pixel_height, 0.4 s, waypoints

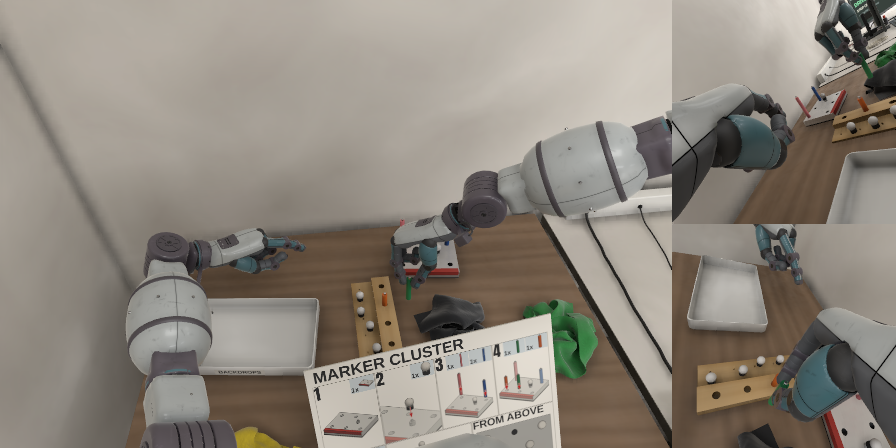R 109 792 699, -10 98 -19, -85 2 52, 0, tips 21 44 153, 24 71 155, 9 56 79. L -199 810 771, 42 87 26, -74 49 -46, 0, tips 44 -96 117, 40 -136 150, 8 -50 80. Base. Camera 931, -4 66 75, 100 6 0

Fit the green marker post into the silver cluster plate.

R428233130500520499501t501511497i502489497m500500500 L273265121t500500500i500500500m500500500
